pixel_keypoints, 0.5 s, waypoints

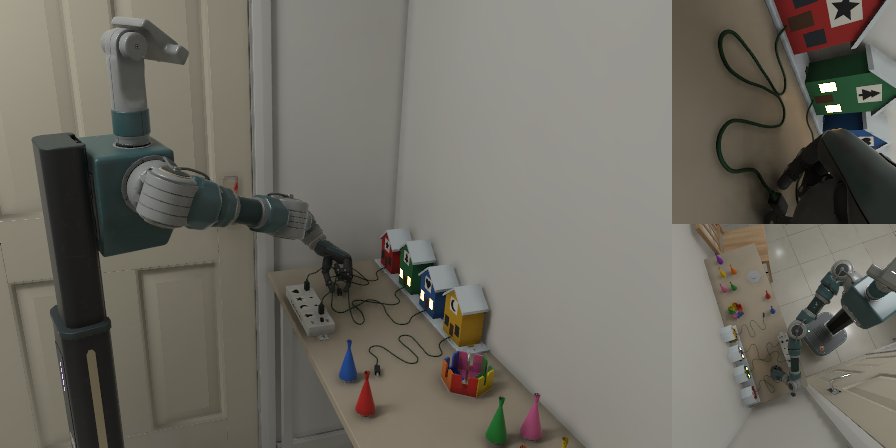R 8 182 1761, 5 97 -23, 99 -2 12, 12, tips 15 28 124, 15 66 125, 7 44 74, -10 40 66, -22 39 59. Base. Camera 829, 3 -93 -37

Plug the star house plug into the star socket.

R500533500498595500505595499t501507500i501491500m500500500r500500500l500500500 B500500500
